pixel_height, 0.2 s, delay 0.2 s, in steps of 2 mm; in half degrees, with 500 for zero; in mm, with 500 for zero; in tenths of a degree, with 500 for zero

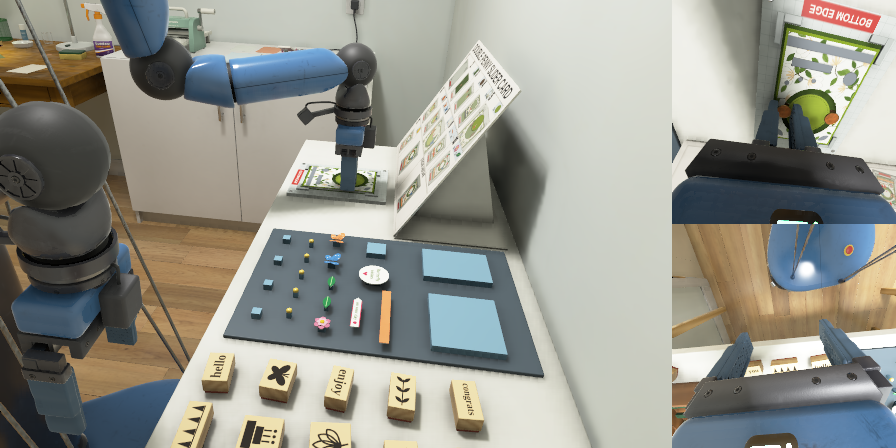R -215 357 304, -8 100 1, 6 0 100, 94. L 41 400 833, 0 100 0, 13 0 99, 19. Base. Camera 1226, 2 52 86, 100 -4 0

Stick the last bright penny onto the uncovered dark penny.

R096371435 L347180413500500500515 B500500500
